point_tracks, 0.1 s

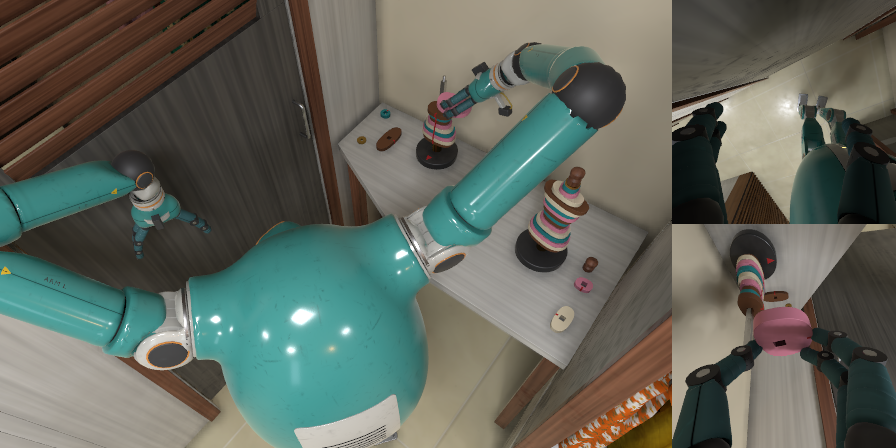R 285 -296 1146, -42 9 90, -68 63 -37, 47, tips 0 -33 146, 12 37 147, -12 26 146. L -354 32 1037, 1 53 85, 93 -30 18, 126, tips 0 75 145, 12 -74 147, -12 -74 147. Base. Camera 1113, -10 -56 -82
0: (489.4, 81.8, 1.038)
1: (461.9, 92.1, 1.159)
2: (445.6, 107.1, 1.134)
3: (0.000, -0.033, 0.146)
4: (0.012, 0.037, 0.147)
5: (-0.012, 0.026, 0.146)
10: (153.4, 206.4, 0.936)
11: (204.8, 227.2, 1.051)
12: (137.5, 248.2, 1.024)
13: (0.000, 0.075, 0.145)
14: (0.012, -0.074, 0.147)
15: (-0.012, -0.074, 0.147)
base: (0.000, 0.000, 0.000)

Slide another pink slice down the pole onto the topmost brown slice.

0: (483.9, 57.9, 1.047)
1: (456.6, 74.4, 1.166)
2: (443.4, 84.3, 1.146)
3: (0.000, -0.025, 0.145)
4: (0.012, 0.024, 0.145)
5: (-0.012, 0.025, 0.146)
10: (153.4, 206.3, 0.936)
11: (204.8, 227.2, 1.051)
12: (137.5, 248.1, 1.024)
